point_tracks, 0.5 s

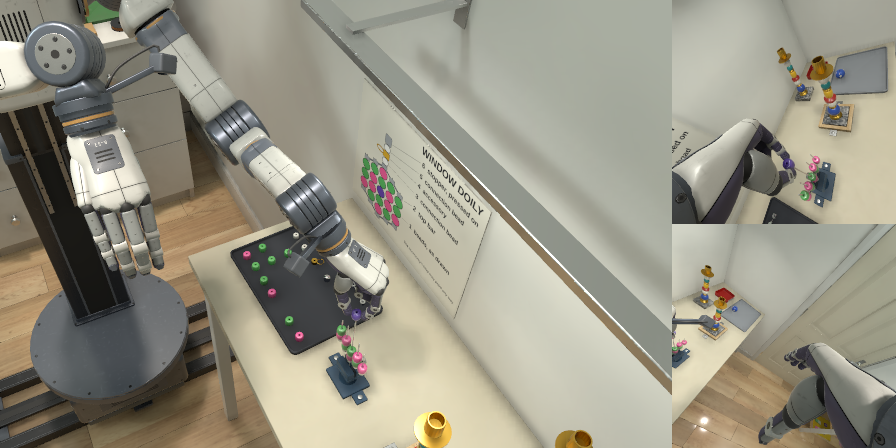R -249 7 786, -6 67 74, 47 67 -57, 96, tips 15 -12 123, 21 106 124, 4 106 125, -13 107 122, -28 104 102. L 36 146 1039, -8 73 68, -96 -24 15, 5, tips 15 -32 124, 16 -60 126, 6 -45 63, -10 -43 56, -22 -41 51. Camera 1095, 6 -67 -74
0: (118.5, 157.3, 0.697)
1: (124.8, 198.6, 0.819)
2: (151.7, 260.9, 0.753)
3: (0.015, -0.012, 0.123)
4: (0.021, 0.106, 0.124)
5: (0.004, 0.106, 0.125)
6: (-0.013, 0.107, 0.122)
7: (-0.028, 0.104, 0.102)
10: (364.6, 261.1, 0.957)
11: (349.2, 308.5, 1.040)
12: (363.7, 312.4, 1.037)
13: (0.015, -0.032, 0.124)
14: (0.016, -0.060, 0.126)
15: (0.006, -0.045, 0.063)
16: (-0.010, -0.043, 0.056)
17: (-0.022, -0.041, 0.051)

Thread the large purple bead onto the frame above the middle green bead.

0: (118.6, 157.4, 0.697)
1: (124.9, 198.7, 0.819)
2: (151.7, 261.0, 0.753)
10: (363.1, 277.0, 0.987)
11: (349.6, 322.1, 1.071)
12: (360.9, 325.2, 1.068)
13: (0.016, -0.045, 0.121)
14: (0.018, -0.049, 0.121)
16: (-0.011, -0.042, 0.057)
17: (-0.021, -0.041, 0.051)
